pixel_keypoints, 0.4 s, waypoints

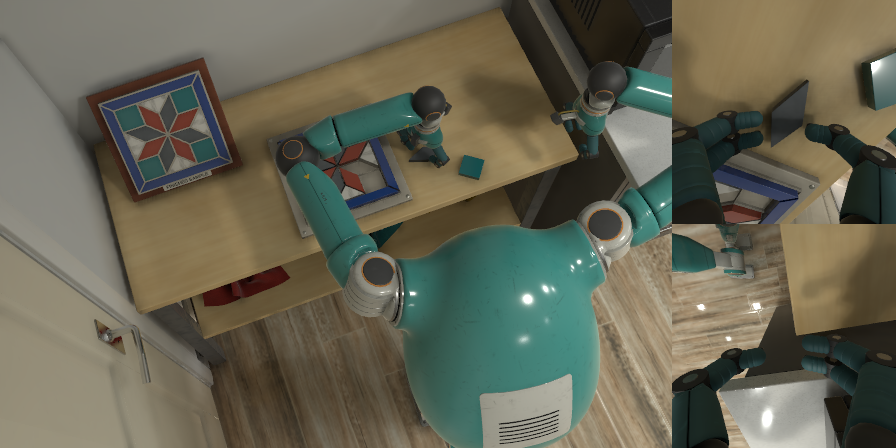R 527 -184 1647, 6 37 93, -21 -90 38, 35, tips 0 -27 129, 12 25 131, -12 25 131. L 208 -169 1805, 6 36 93, 71 64 -29, 41, tips 0 29 129, 12 -29 131, -12 -28 131. Base. Camera 1649, -6 -36 -93

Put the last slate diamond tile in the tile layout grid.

R752331500742387501734359499t500500501i500500500m500500500 L589361505593406506579387504t500494500i500509500m500509500 B500500500
